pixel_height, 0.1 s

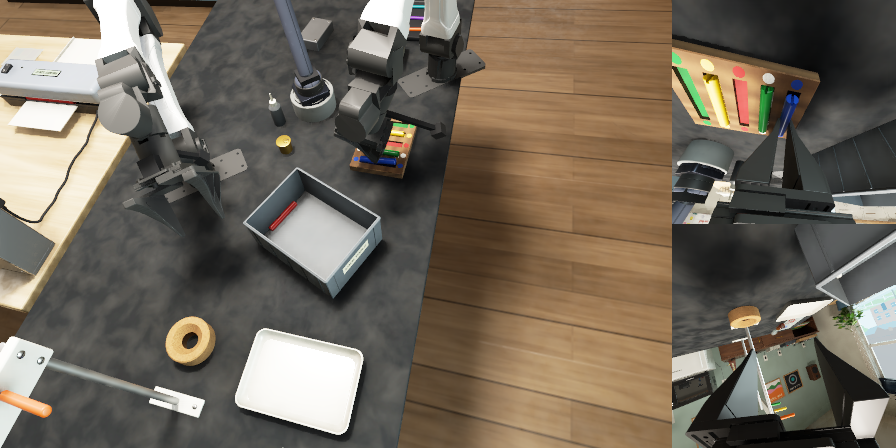R -324 595 371, 32 56 -76, 95 -16 28, 75. L -22 696 557, -31 95 10, -30 0 -96, 11. Camera 730, -13 86 50, 99 15 0

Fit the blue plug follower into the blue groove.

L374157030502501507511
